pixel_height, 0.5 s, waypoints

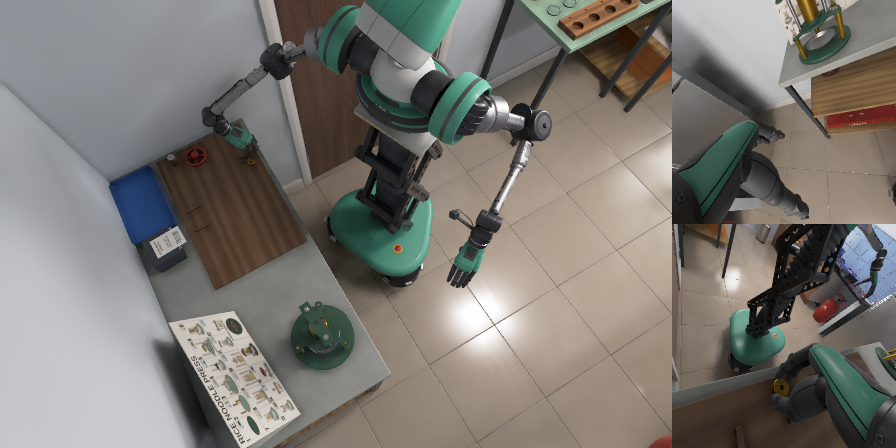R -438 1573 1003, -1 100 1, 96 1 -27, 20, tips 15 29 124, 24 64 125, 6 65 126, -10 41 58, -21 40 53. L 327 1488 462, 0 100 2, 50 -2 86, 96, tips 15 12 123, 21 -101 126, 4 -106 126, -13 -107 122, -28 -104 102. Base. Camera 1609, -5 92 39, 100 5 0

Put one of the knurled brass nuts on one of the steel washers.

R247151103499526500485t501511498i499495498m500493497r499501499l500502498 L457265121t500500500i500496499m500500500l500500500 B500500500
